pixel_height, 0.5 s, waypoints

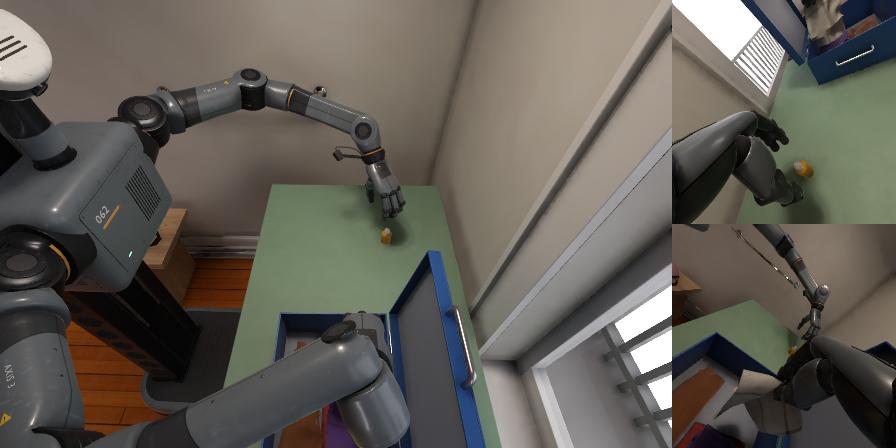R 22 601 223, 1 99 15, 3 -15 99, 0, tips 16 37 124, 24 53 125, 6 54 125, -13 48 121. L 111 686 655, 2 100 1, -53 1 85, 60, tips 16 -9 124, 27 -85 125, 6 -85 124, -16 -85 121. Base. Camera 825, -2 76 65, 100 2 0

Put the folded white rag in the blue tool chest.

R353350216502500500500t503523491i499488495m500493497r500500500 L382207138500498500501t500500500i500500500m500500500r500500500 B500500500
